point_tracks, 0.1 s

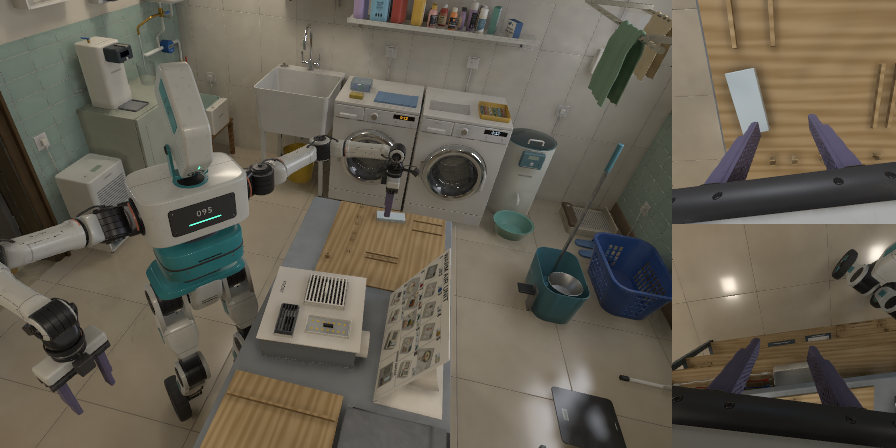R -549 384 942, -6 79 61, 49 -51 71, 71. L 215 -65 1739, -8 79 61, -12 60 -79, 72. Base. Camera 1105, 7 -79 -61
0: (75.5, 361.6, 0.869)
1: (73.8, 409.0, 0.910)
2: (109.8, 376.9, 0.974)
10: (390.9, 183.1, 1.666)
11: (386.1, 213.8, 1.703)
12: (386.6, 201.3, 1.775)
base: (0.000, 0.000, 0.000)

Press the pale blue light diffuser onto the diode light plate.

0: (75.6, 361.7, 0.869)
1: (73.9, 409.1, 0.910)
2: (109.9, 377.0, 0.974)
10: (395.4, 181.2, 1.704)
11: (391.1, 211.2, 1.742)
12: (390.7, 198.8, 1.814)
